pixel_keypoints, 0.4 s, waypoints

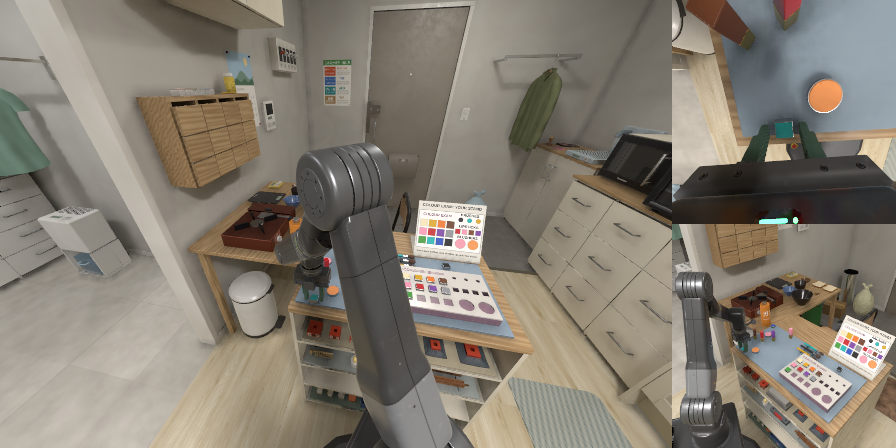R -74 245 759, 0 85 52, 99 9 -15, 42. Base. Camera 639, 0 -85 -52

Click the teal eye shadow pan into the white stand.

R475567500475605496480607504 B501500500
